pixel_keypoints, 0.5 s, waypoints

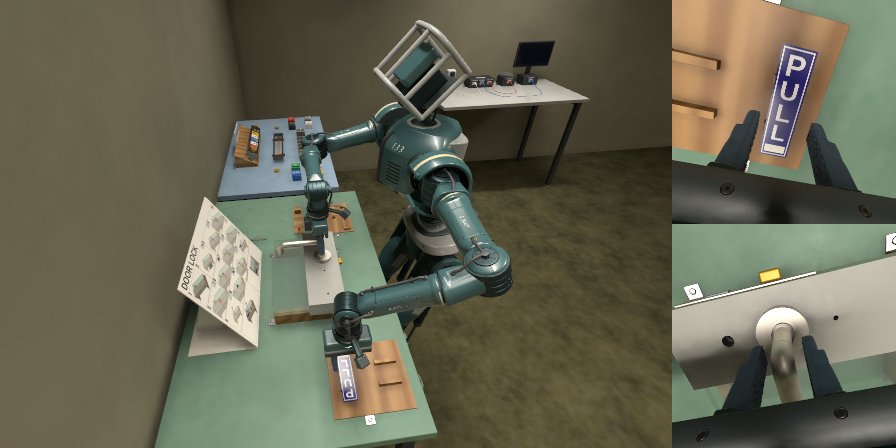R -51 72 1170, 2 81 59, 13 58 -80, 35. L 27 353 903, 1 80 60, -99 9 -11, 47. Base. Camera 887, -1 -81 -59

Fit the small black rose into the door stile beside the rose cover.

R481445489483484495481504483 L510663500496709500523704500 B500500500
